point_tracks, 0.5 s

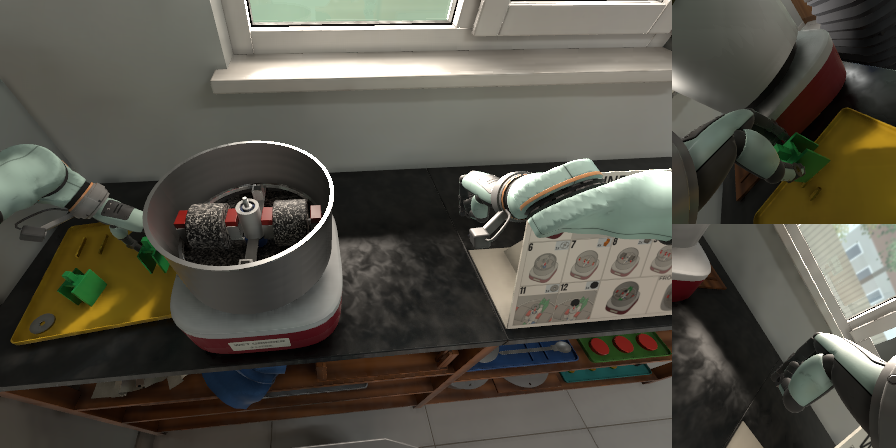R 226 -24 512, 10 46 88, -24 -85 47, 0, tips 18 36 68, 15 37 103, 5 36 63. L -367 46 577, -2 66 75, -100 4 -6, 30, tips 13 -16 105, 18 -58 106, 3 -58 106. Base. Camera 564, 1 -66 -75
0: (488.2, 166.5, 0.406)
1: (465.6, 214.0, 0.508)
2: (460.6, 204.6, 0.517)
3: (0.018, 0.036, 0.068)
4: (0.015, 0.037, 0.103)
5: (0.005, 0.036, 0.063)
10: (117.0, 203.1, 0.487)
11: (137.1, 246.7, 0.576)
12: (163.0, 245.6, 0.578)
13: (0.013, -0.016, 0.105)
14: (0.018, -0.058, 0.106)
15: (0.003, -0.058, 0.106)
base: (0.000, 0.000, 0.000)

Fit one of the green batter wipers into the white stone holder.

0: (488.5, 166.5, 0.406)
1: (465.9, 214.0, 0.507)
2: (460.8, 204.6, 0.517)
3: (0.018, 0.037, 0.067)
4: (0.015, 0.039, 0.104)
10: (65.9, 127.2, 0.374)
11: (106.5, 195.9, 0.463)
12: (127.5, 195.2, 0.464)
13: (0.014, -0.035, 0.100)
14: (0.017, -0.046, 0.102)
15: (0.003, -0.053, 0.103)
